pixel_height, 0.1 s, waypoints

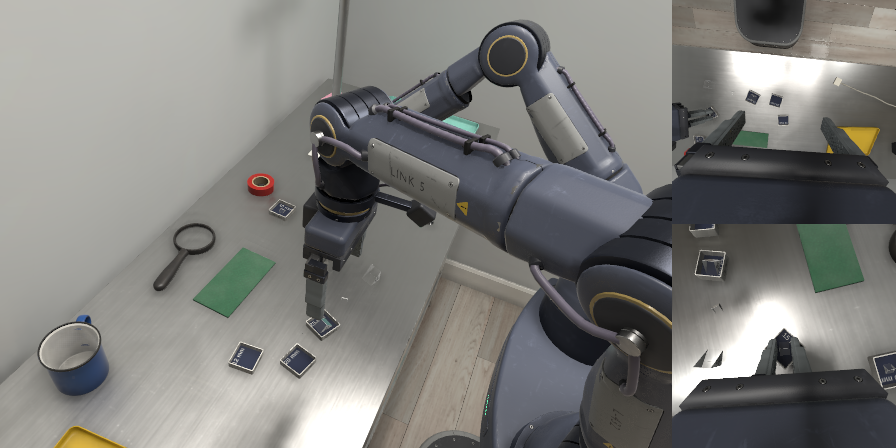R 37 756 757, -30 87 -40, -80 0 60, 19. L 41 502 449, 0 100 0, -42 0 -91, 110. Camera 780, 5 68 74, 100 -8 0

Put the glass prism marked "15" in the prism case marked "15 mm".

R324243030500500500500 L335276274500500500500
